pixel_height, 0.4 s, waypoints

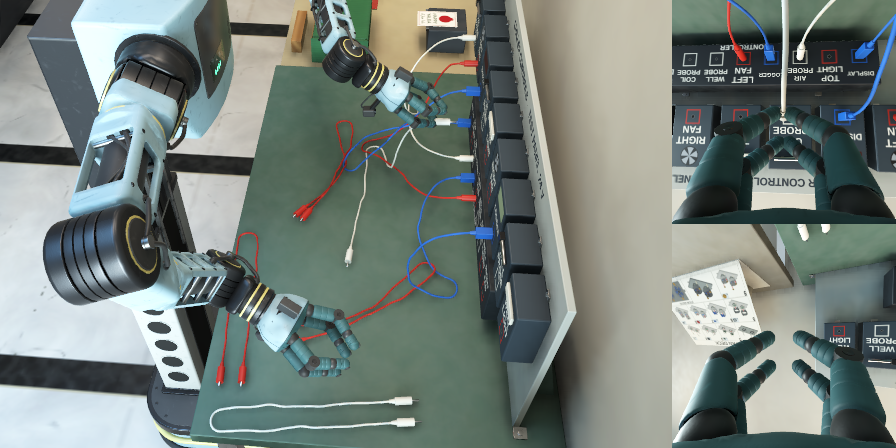R 4 886 489, 84 38 -38, 41 0 91, 18, tips 19 -17 131, 19 17 131, -19 17 131, -19 -17 131. L 200 889 1048, 85 51 -12, 14 0 99, 2, tips 18 8 131, 19 -10 132, -19 -6 130, -19 6 130. Base. Camera 1112, 0 76 65, 100 0 0

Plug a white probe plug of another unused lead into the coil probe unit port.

R341356227500500500501t500500500i500500499m500500500r500500500 L454113219501493502498t500494498i500511495m500507497r500493497 B500500500
